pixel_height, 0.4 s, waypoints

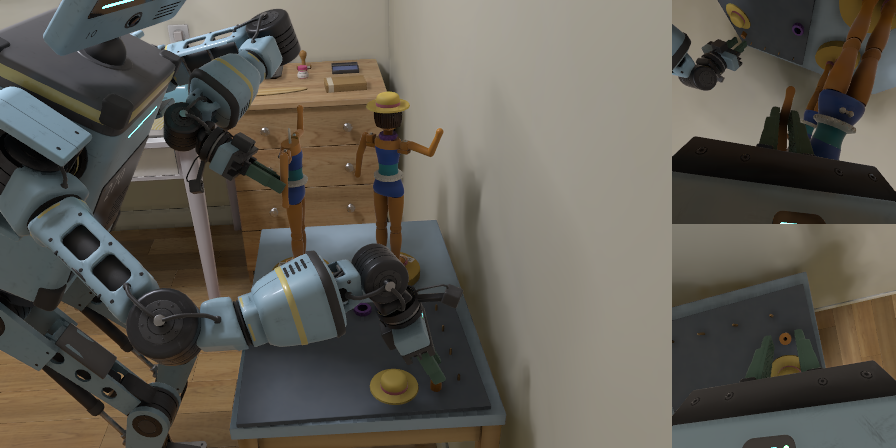R 127 686 737, 42 91 1, 2 0 -100, 30. L -128 481 1016, 84 50 -23, 14 21 97, 14. Base. Camera 741, -2 49 87, 100 5 0

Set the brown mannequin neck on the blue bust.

R433379027500500500500 L276184260500501501528 B500500500
